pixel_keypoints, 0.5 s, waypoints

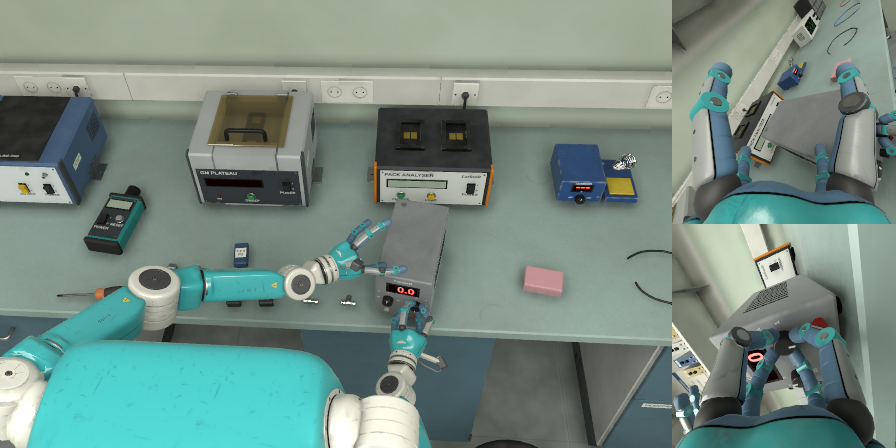R 180 194 1555, 26 -75 61, -86 12 50, 19, tips 0 -16 122, 17 0 122, 0 16 122, -16 0 122. L 104 47 1472, 88 -34 34, 48 66 -58, 126, tips 0 73 123, 73 0 123, 0 -73 123, -69 0 125. Camera 1396, -5 -64 -76

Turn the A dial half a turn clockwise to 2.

R560704493580630485563641500t500487500i512500500m500512501r487500500 L498564504564570505530502505t500500500r462500472
